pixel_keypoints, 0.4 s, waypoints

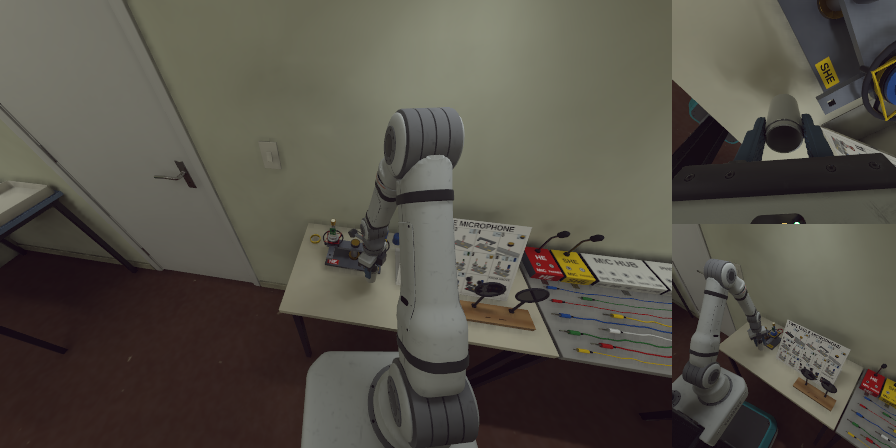R 133 172 848, 8 73 68, 61 -57 54, 41. Base. Camera 849, 0 -69 -72

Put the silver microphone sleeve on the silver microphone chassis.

R528511467527552474529537475 B500500500
